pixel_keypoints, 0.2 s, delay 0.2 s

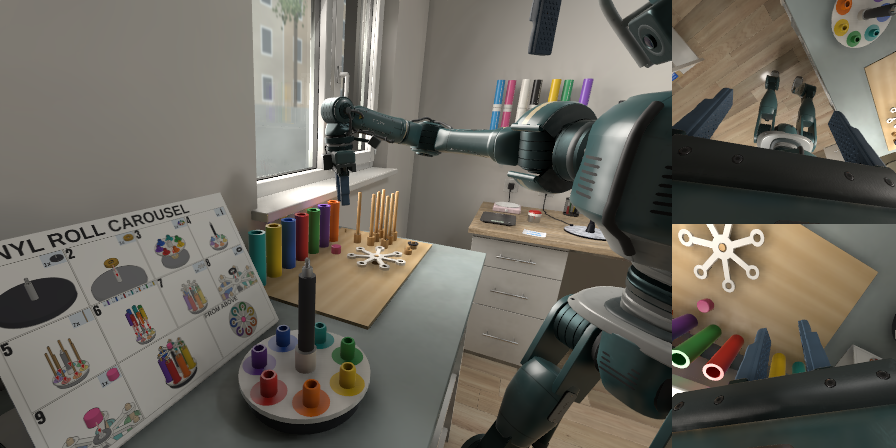R 18 -64 881, 7 95 31, 20 29 -93, 33. L 213 -155 278, -4 96 29, -32 -28 90, 110. Base. Camera 426, 4 -96 -29

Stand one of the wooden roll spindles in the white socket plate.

R510389561508453559519459568 L812067500 B500500500
